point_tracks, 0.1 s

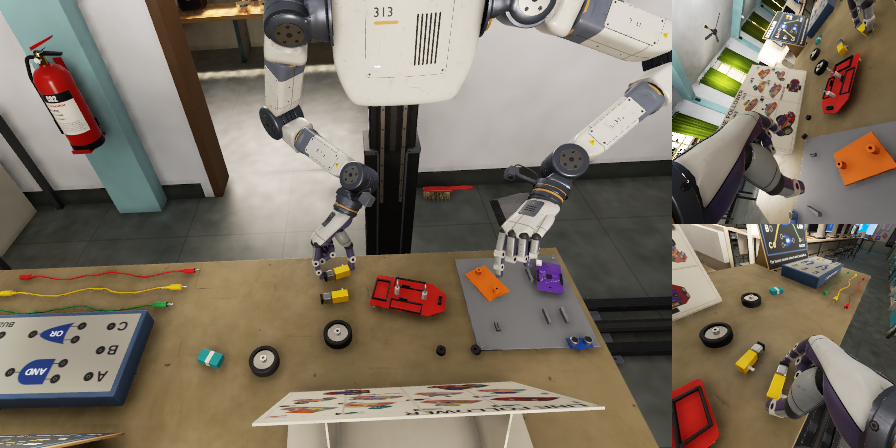R -2 108 974, 21 94 29, -95 26 -17, 39, tips 15 9 125, 15 82 126, 6 44 65, -10 41 58, -22 41 53. L 357 85 822, 1 96 28, 84 -16 52, 53, tips 15 -1 125, 15 -93 125, 6 -44 74, -10 -40 66, -21 -39 60. Base. Camera 771, -7 -71 -70
0: (323.5, 221.3, 0.939)
1: (346.2, 265.1, 0.979)
2: (322.4, 272.1, 0.969)
3: (0.015, 0.009, 0.125)
4: (0.015, 0.082, 0.126)
5: (0.006, 0.044, 0.065)
6: (-0.010, 0.041, 0.058)
7: (-0.022, 0.041, 0.053)
10: (519.8, 207.1, 0.789)
11: (524.1, 261.4, 0.841)
12: (501.8, 269.3, 0.803)
13: (0.015, -0.001, 0.125)
14: (0.015, -0.093, 0.125)
15: (0.006, -0.044, 0.074)
16: (-0.010, -0.040, 0.066)
17: (-0.021, -0.039, 0.060)
base: (0.000, 0.000, 0.000)

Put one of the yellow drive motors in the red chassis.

0: (323.6, 219.6, 0.934)
1: (343.4, 264.4, 0.974)
2: (325.6, 269.8, 0.965)
3: (0.015, 0.023, 0.124)
4: (0.016, 0.069, 0.125)
5: (0.006, 0.045, 0.063)
6: (-0.011, 0.042, 0.056)
7: (-0.021, 0.041, 0.052)
13: (0.015, 0.000, 0.125)
